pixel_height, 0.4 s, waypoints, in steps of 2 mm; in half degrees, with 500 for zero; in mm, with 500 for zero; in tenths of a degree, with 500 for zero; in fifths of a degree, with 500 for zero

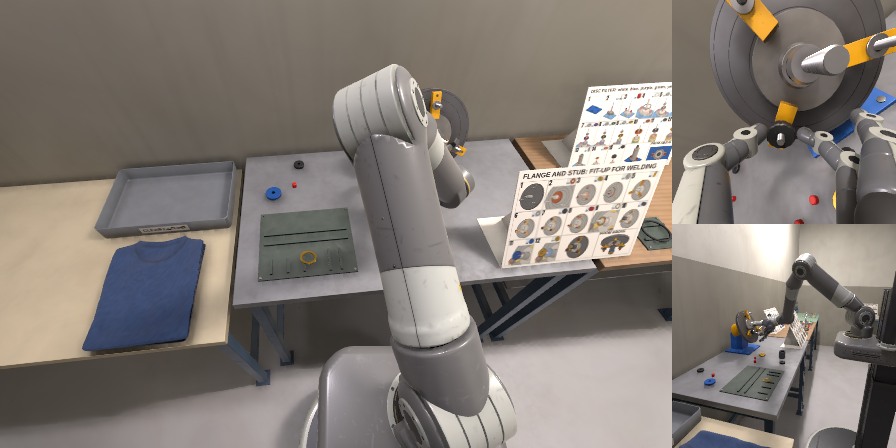R 240 647 743, -11 43 90, 71 67 -24, 39, tips 0 -34 175, 30 95 176, 0 28 176, -30 95 177. Base. Head 0 54. Camera 1694, 0 81 59, 100 0 0

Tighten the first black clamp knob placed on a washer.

R411154523507475448499t500502500i500500500m500501500r500501500 B500500500
